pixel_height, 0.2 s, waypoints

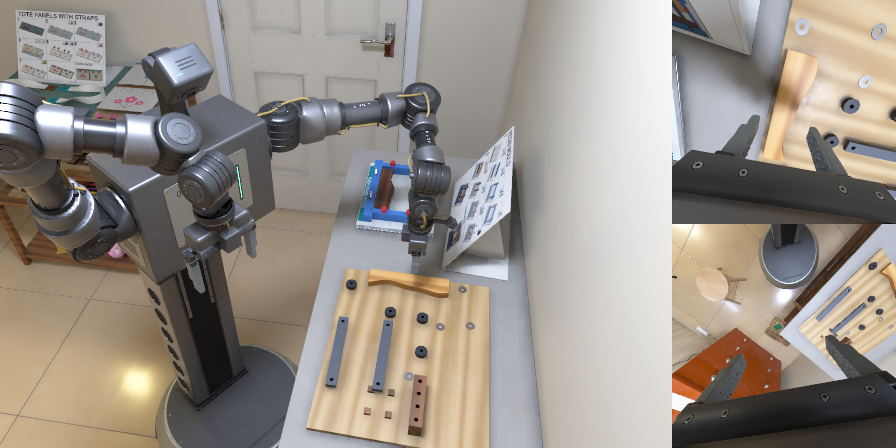R -214 788 746, 0 100 0, 70 0 71, 110. L 207 1164 1128, 0 100 0, -17 0 -98, 66. Base. Camera 1282, -1 67 74, 100 1 0

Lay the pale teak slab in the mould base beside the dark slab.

R225266494 L416259118500502500500 B500500500
